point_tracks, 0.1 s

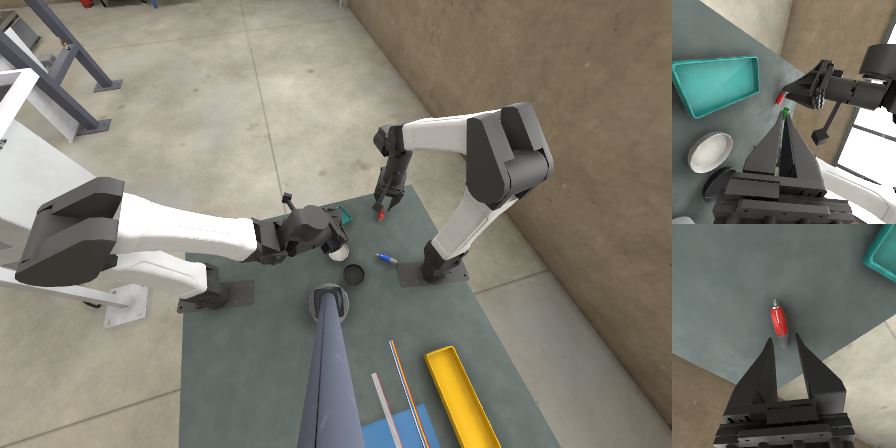R 153 -53 720, 0 49 87, -95 -28 16, 30. L 6 -34 620, 68 -22 71, 49 -58 -65, 4. Camera 627, 0 -48 -88
0: (390.7, 182.0, 0.615)
1: (390.4, 208.5, 0.716)
2: (375.0, 204.4, 0.724)
10: (303.5, 219.7, 0.536)
11: (339.3, 208.1, 0.613)
12: (334.9, 213.5, 0.628)

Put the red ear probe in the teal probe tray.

0: (390.4, 183.1, 0.619)
1: (390.1, 209.3, 0.719)
2: (374.9, 205.2, 0.727)
10: (303.5, 219.7, 0.536)
11: (338.9, 208.6, 0.614)
12: (335.3, 213.0, 0.627)
